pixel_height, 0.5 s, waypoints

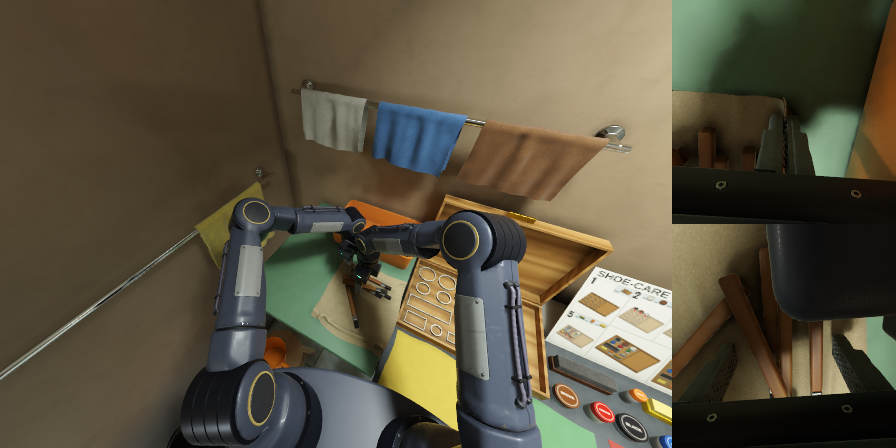R 100 707 418, 0 100 0, 50 0 87, 84. L 53 723 515, 0 100 0, 50 0 86, 2. Base. Head 15 45. Camera 737, 0 71 70, 100 0 0

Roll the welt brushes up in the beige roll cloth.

R363281017500500500497 L348260010500500500501 B500500500 E501500
